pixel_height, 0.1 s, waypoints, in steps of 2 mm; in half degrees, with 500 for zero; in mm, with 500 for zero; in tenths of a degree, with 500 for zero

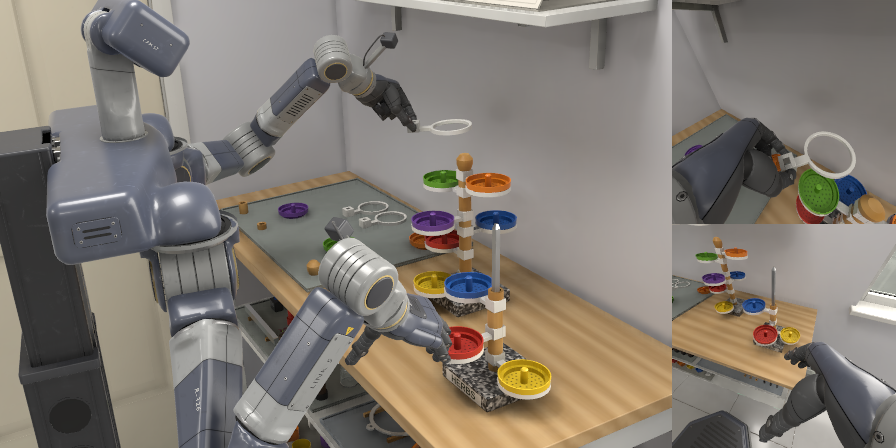R 38 558 922, -28 87 41, 90 9 43, 96, tips 15 -12 123, 21 106 124, 4 106 125, -13 107 122, -28 104 102. L 129 414 1560, 56 82 -8, -21 4 -98, 9, tips 15 -30 124, 15 -63 125, 7 -45 63, -10 -43 56, -22 -42 51. Base. Camera 1631, -3 37 93, 100 7 0

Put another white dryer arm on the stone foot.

R391348536500500500500t500500500 L424124615501524501491t502482495i503516494m500500500r500500500l500500500 B500500500
